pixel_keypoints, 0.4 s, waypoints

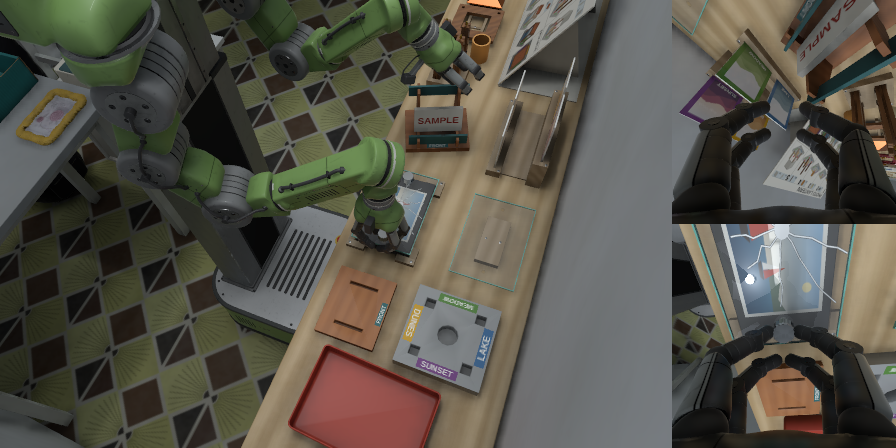R 92 33 1056, 9 54 84, 89 34 -31, 20, tips 19 -17 146, 18 18 146, -18 8 143, -18 -10 143. L 270 -308 1065, 66 31 69, -42 -60 68, 32, tips 18 24 147, 18 -24 147, -18 -24 147, -18 24 147. Base. Camera 986, -11 -50 -86

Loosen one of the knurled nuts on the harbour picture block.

R545474498541523492553521503t500517494i500478492m500487495r500513495 L597234500620275498633288502t500500500i500500500m500500500r500500500 B500500500
